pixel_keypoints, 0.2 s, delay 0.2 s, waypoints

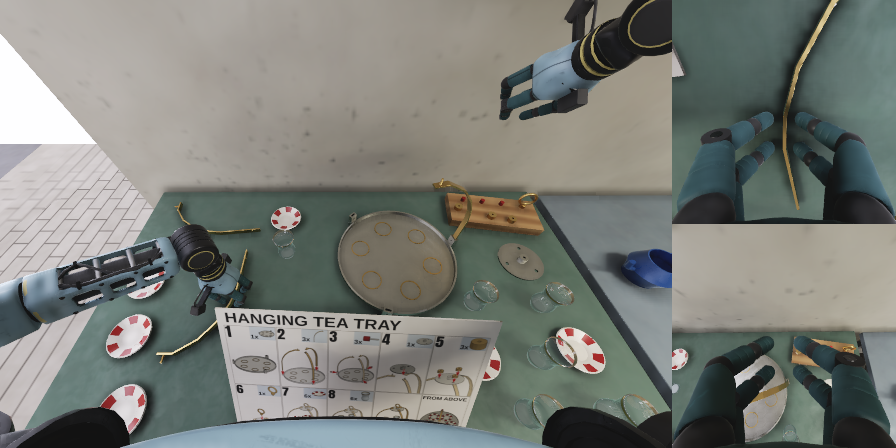R 331 -219 456, 0 -4 100, 100 0 0, 20, tips 19 -18 131, 19 18 131, -19 18 131, -19 -18 131. L -264 180 639, 0 62 79, -98 -15 11, 21, tips 19 19 131, 19 -19 131, -19 -19 131, -19 18 131. Base. Head 0 52. Camera 635, 0 -61 -79

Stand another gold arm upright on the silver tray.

R743261499667320499692319499t500500499i500500500m500501499r500499500 L379572503391602502403606503t500495500i500504500m500504500r500496500 B500500500 E500502
